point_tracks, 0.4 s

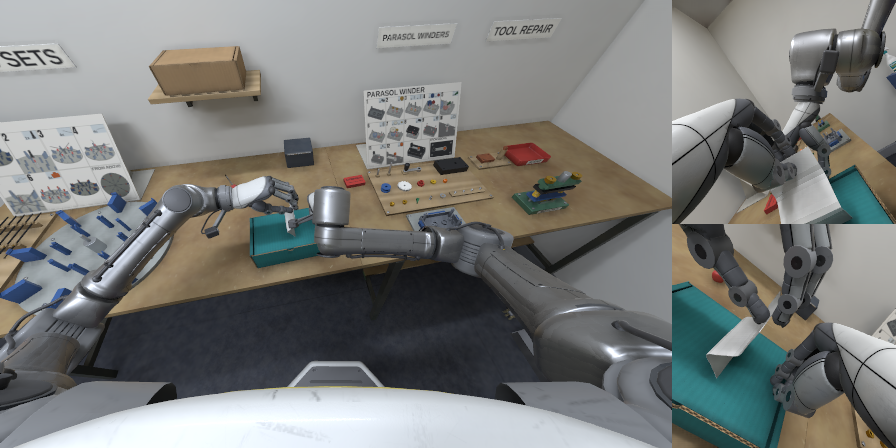R -56 -7 692, -3 56 83, -24 -81 54, 0, tips 18 44 131, 26 56 136, 6 51 133, -11 55 131. L -124 -47 618, 67 29 69, -69 59 42, 6, tips 17 -40 134, 25 -62 134, 6 -63 134, -11 -60 132. Base. Head 0 52. Camera 623, 0 -62 -79
0: (314.9, 194.8, 0.592)
1: (317.4, 223.2, 0.686)
2: (316.1, 218.0, 0.697)
3: (0.018, 0.044, 0.131)
4: (0.026, 0.056, 0.136)
5: (0.006, 0.051, 0.133)
6: (-0.011, 0.055, 0.131)
10: (249.6, 188.9, 0.536)
11: (287.1, 208.9, 0.624)
12: (292.8, 203.1, 0.613)
13: (0.017, -0.040, 0.134)
14: (0.025, -0.062, 0.134)
15: (0.006, -0.063, 0.134)
16: (-0.011, -0.060, 0.132)
base: (0.000, 0.000, 0.000)
head: (0.001, 0.900)

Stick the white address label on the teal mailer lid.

0: (314.9, 197.0, 0.598)
1: (317.6, 225.1, 0.692)
2: (316.3, 219.9, 0.702)
3: (0.017, 0.044, 0.131)
4: (0.025, 0.056, 0.136)
5: (0.007, 0.054, 0.135)
6: (-0.011, 0.056, 0.132)
10: (235.8, 187.1, 0.523)
11: (276.1, 207.9, 0.610)
12: (281.8, 201.8, 0.599)
13: (0.017, -0.040, 0.133)
